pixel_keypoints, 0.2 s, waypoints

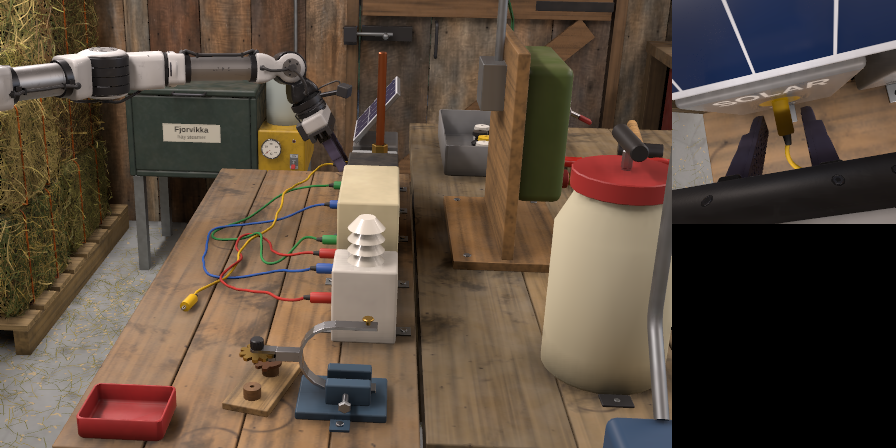R 12 -129 1910, 49 83 28, -6 35 -93, 34. Camera 605, 1 -94 -35

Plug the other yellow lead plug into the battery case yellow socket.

R472326500502395500499407497
